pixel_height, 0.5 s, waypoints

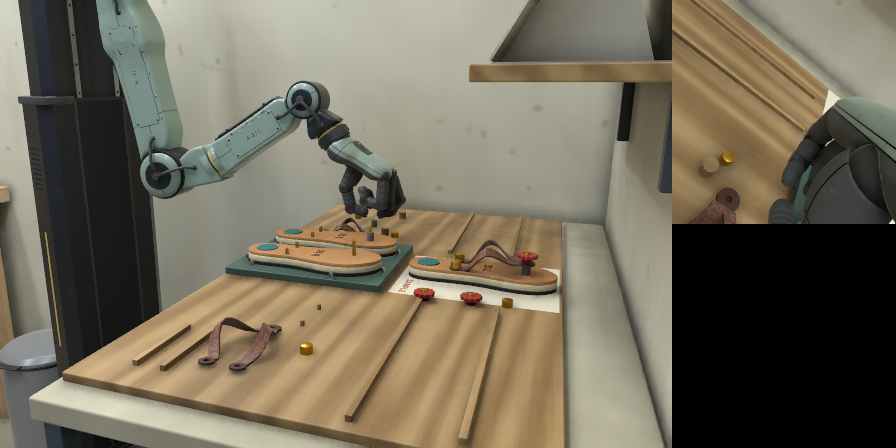R 69 280 1132, 0 100 -1, 94 -1 -34, 6, tips 23 38 128, 24 74 131, 8 52 89, -13 49 79. Base. Camera 343, 0 25 97, 100 0 0

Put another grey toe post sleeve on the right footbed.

R373211046501500500499t500500500i500500500m500501501r500499501 B500500500
